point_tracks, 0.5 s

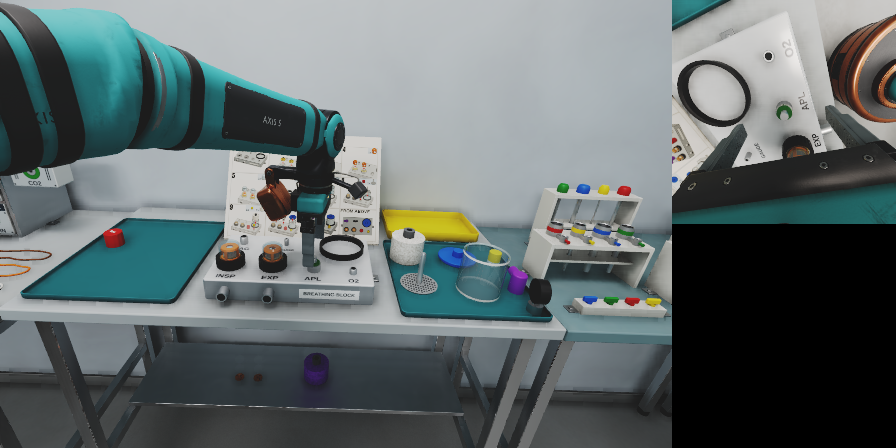R -44 44 694, -5 91 41, -13 40 -91, 110. Camera 436, 4 -91 -41
0: (314.6, 188.5, 0.645)
1: (318.7, 231.2, 0.753)
2: (306.8, 260.8, 0.635)

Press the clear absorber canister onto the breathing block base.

0: (357.5, 129.7, 0.624)
1: (355.5, 182.2, 0.732)
2: (350.1, 203.5, 0.615)
